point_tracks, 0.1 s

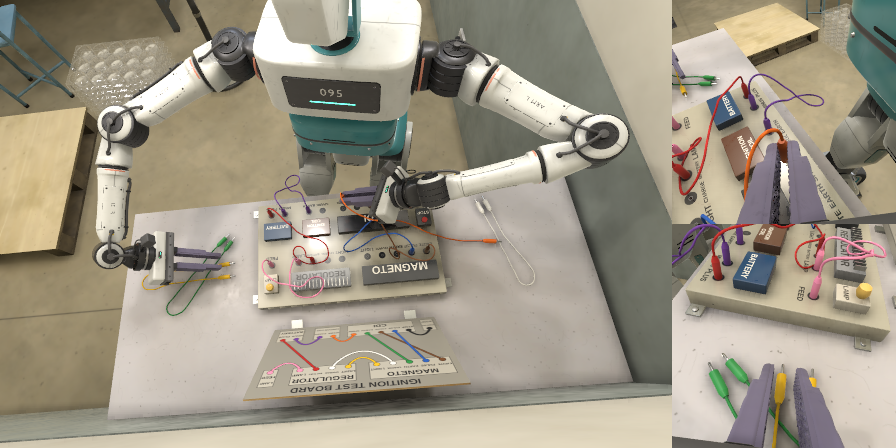R -333 105 1034, 78 13 62, 14 92 -37, 22. L 28 -67 972, -68 1 73, 33 -89 31, 9. Base. Camera 1017, -9 -36 -93
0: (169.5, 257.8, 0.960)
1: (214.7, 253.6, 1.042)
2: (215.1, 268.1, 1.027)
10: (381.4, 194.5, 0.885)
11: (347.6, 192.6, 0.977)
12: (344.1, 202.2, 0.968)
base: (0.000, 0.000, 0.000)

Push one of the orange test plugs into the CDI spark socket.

0: (169.4, 257.8, 0.960)
1: (214.7, 253.5, 1.042)
2: (215.1, 267.9, 1.027)
10: (378.6, 194.9, 0.914)
11: (345.5, 193.4, 1.004)
12: (342.9, 199.9, 0.998)
